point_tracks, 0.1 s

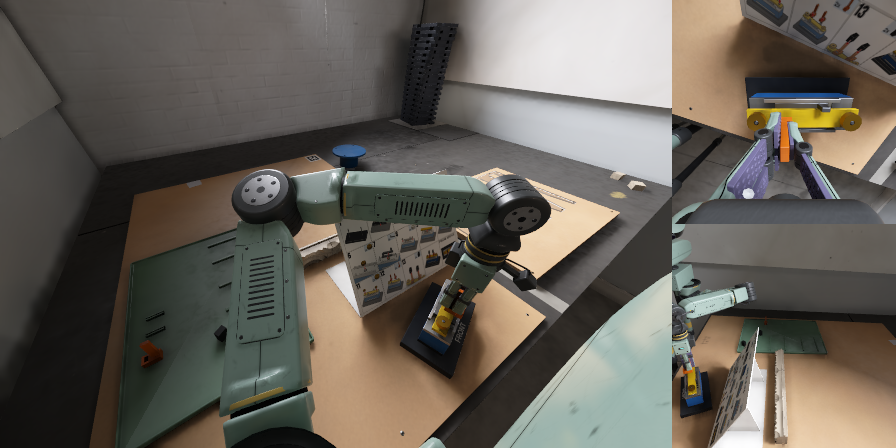R 251 163 487, -1 78 63, 61 -50 62, 7. Base. Camera 576, 0 -79 -62
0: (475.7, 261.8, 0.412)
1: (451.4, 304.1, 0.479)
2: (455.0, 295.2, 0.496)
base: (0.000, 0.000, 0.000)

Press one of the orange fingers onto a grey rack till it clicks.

0: (475.4, 262.2, 0.412)
1: (451.6, 303.2, 0.482)
2: (454.4, 296.5, 0.495)
